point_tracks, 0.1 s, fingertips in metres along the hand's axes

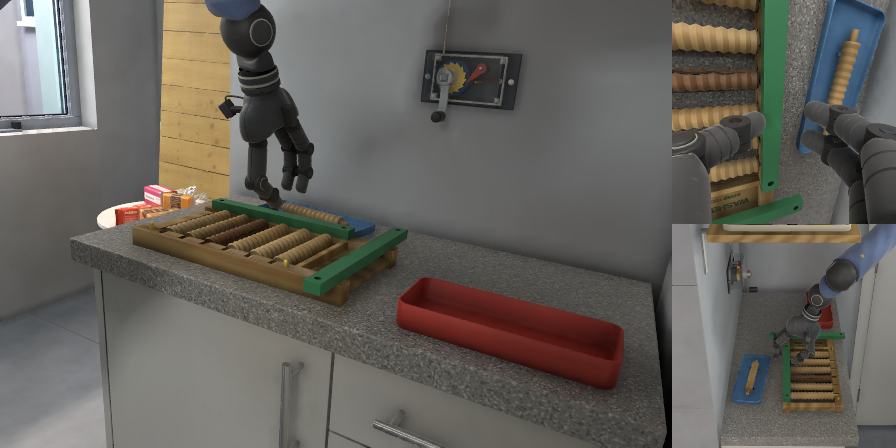R -88 -59 873, 13 81 57, 47 -56 68, 36, tips 0 -30 176, 15 29 178, -15 29 178. Base. Camera 291, 7 -96 -29
0: (268.5, 122.6, 0.804)
1: (274.0, 196.6, 0.854)
2: (291.9, 179.8, 0.892)
3 thumb: (0.000, -0.030, 0.176)
4 index: (0.015, 0.029, 0.178)
5 middle: (-0.015, 0.029, 0.178)
base: (0.000, 0.000, 0.000)

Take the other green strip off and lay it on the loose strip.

0: (269.1, 122.3, 0.806)
1: (273.9, 196.5, 0.853)
2: (291.6, 180.3, 0.892)
4 index: (0.015, 0.028, 0.178)
5 middle: (-0.015, 0.028, 0.178)
